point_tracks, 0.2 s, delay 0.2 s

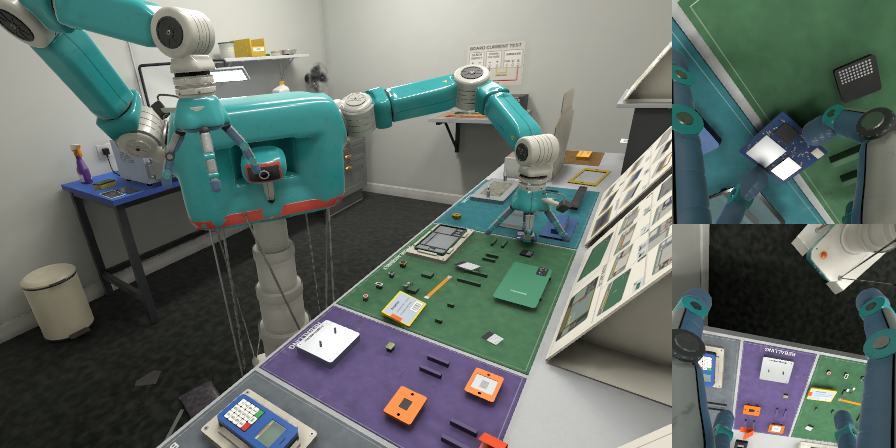R -208 -84 656, 7 92 39, 94 -20 29, 126, tips 0 -73 123, 72 0 123, 0 72 123, -72 0 123. L 467 30 957, 8 92 39, -37 39 -84, 39, tips 0 26 111, 86 0 117, 0 -26 111, -87 0 116. Base. Camera 447, -7 -92 -39
0: (196.7, 98.9, 0.609)
1: (165.7, 180.2, 0.635)
2: (254.9, 166.4, 0.677)
3: (0.000, -0.073, 0.123)
4: (0.072, 0.000, 0.123)
5: (0.000, 0.072, 0.123)
6: (-0.072, 0.000, 0.123)
10: (530.5, 188.9, 0.910)
11: (525.4, 240.5, 0.932)
12: (524.4, 230.4, 0.982)
13: (0.000, 0.026, 0.111)
14: (0.086, 0.000, 0.117)
15: (0.000, -0.026, 0.111)
16: (-0.087, 0.000, 0.116)
base: (0.000, 0.000, 0.000)

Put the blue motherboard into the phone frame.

0: (196.7, 98.9, 0.609)
1: (165.6, 180.3, 0.635)
2: (254.9, 166.5, 0.677)
10: (516.2, 180.3, 0.915)
11: (511.0, 230.5, 0.944)
12: (511.6, 223.3, 0.981)
13: (0.000, 0.023, 0.109)
15: (0.000, -0.022, 0.108)
16: (-0.086, 0.000, 0.117)
